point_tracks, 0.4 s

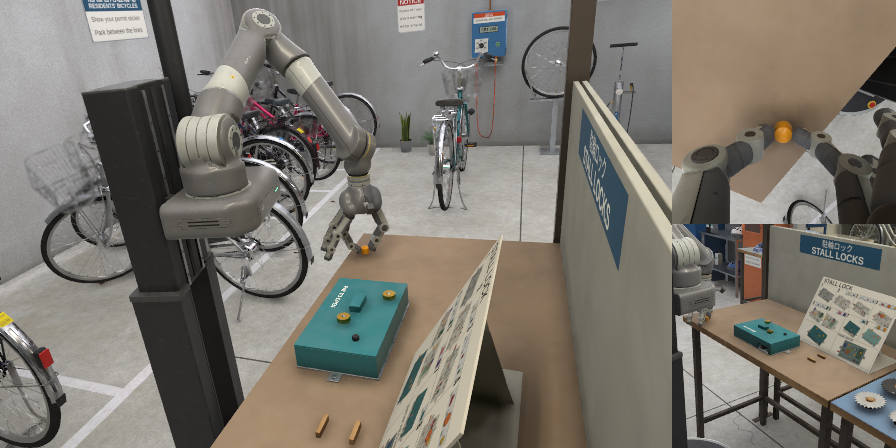R 77 57 1334, 10 92 38, -98 16 -13, 18, tips 0 -23 176, 30 105 171, 0 18 178, -30 106 171. Base. Camera 599, -10 -92 -38
0: (359.7, 202.9, 1.289)
1: (369.8, 242.6, 1.337)
2: (356.4, 244.8, 1.332)
3: (0.000, -0.023, 0.176)
4: (0.030, 0.105, 0.171)
5: (0.000, 0.018, 0.178)
6: (-0.030, 0.106, 0.171)
base: (0.000, 0.000, 0.000)

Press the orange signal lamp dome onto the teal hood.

0: (360.6, 201.6, 1.284)
1: (368.1, 242.0, 1.331)
2: (360.0, 243.4, 1.328)
3: (0.000, -0.018, 0.174)
5: (0.000, 0.012, 0.176)
